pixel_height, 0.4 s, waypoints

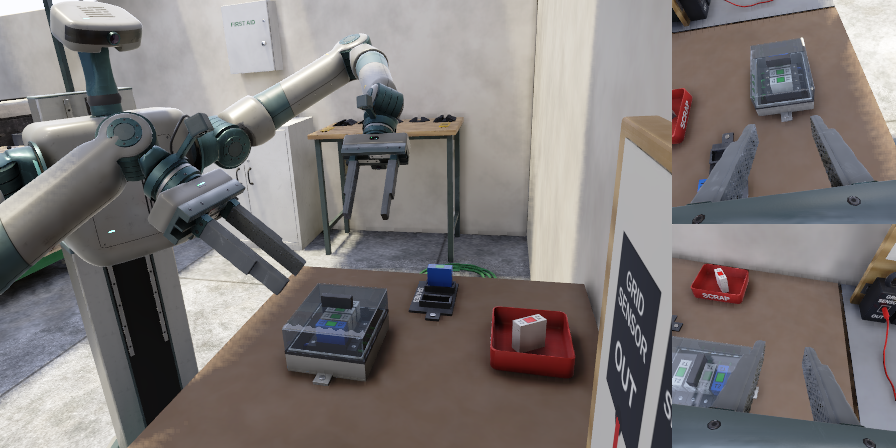R -85 248 550, 73 63 -25, -33 0 -95, 44. L 33 275 858, -23 68 -69, -95 1 31, 62. Base. Camera 442, -3 33 95, 100 8 0

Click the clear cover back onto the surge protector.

done
